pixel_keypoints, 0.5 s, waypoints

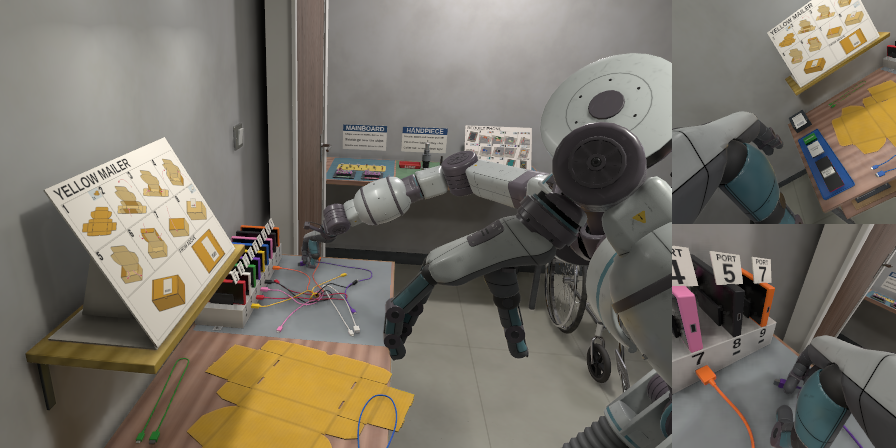R -107 153 1923, -24 94 24, -31 -31 90, 9, tips 24 37 133, 26 78 136, 9 54 93. L 146 141 626, -2 94 35, 100 4 -6, 119, tips 21 14 152, 30 -130 154, 6 -130 154. Base. Camera 825, 2 -94 -35

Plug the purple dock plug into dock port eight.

R475515512467562510466556516t501500500i499503501m500500500 L630536501 B500500500
